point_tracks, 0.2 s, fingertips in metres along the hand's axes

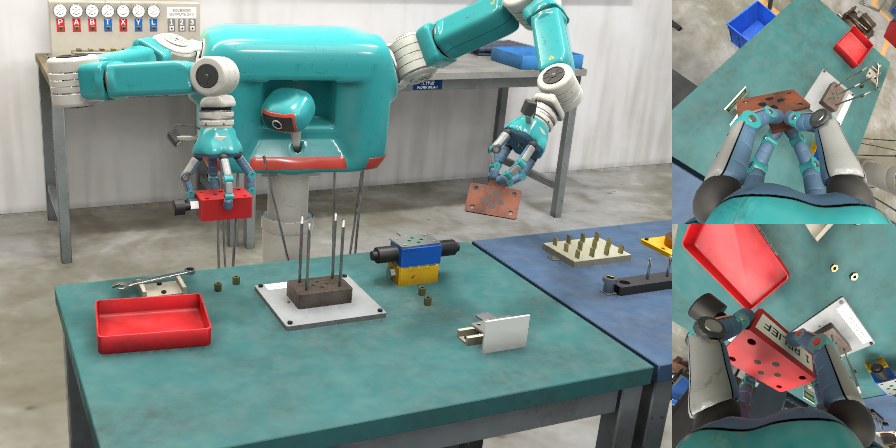R -205 -44 1544, 1 99 16, 92 -8 38, 84, tips 0 -48 123, 11 0 123, 0 49 123, -53 0 123. L 288 -81 1557, -57 79 -23, -71 -62 -35, 2, tips 0 9 121, 9 0 122, 0 -7 122, -6 0 122. Base. Camera 707, 5 -94 -34
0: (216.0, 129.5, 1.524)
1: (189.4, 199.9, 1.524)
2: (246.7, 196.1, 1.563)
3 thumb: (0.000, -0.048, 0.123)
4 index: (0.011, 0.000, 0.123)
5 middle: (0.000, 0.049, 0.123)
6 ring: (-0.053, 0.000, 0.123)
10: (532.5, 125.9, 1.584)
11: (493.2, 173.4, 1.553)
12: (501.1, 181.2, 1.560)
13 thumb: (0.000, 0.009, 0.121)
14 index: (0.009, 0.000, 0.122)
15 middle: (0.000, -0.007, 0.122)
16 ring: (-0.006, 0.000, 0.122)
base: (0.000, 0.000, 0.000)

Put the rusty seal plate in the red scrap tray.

0: (216.1, 128.5, 1.524)
1: (193.6, 198.6, 1.526)
2: (242.8, 195.4, 1.560)
3 thumb: (0.000, -0.010, 0.111)
4 index: (-0.027, 0.003, 0.089)
5 middle: (0.004, -0.006, 0.097)
6 ring: (-0.002, 0.004, 0.105)
10: (532.6, 125.7, 1.584)
11: (493.7, 173.4, 1.553)
12: (500.9, 180.6, 1.560)
13 thumb: (0.001, -0.015, 0.102)
14 index: (-0.031, -0.001, 0.074)
15 middle: (0.002, 0.031, 0.079)
16 ring: (0.031, -0.001, 0.079)
base: (0.000, 0.001, -0.019)
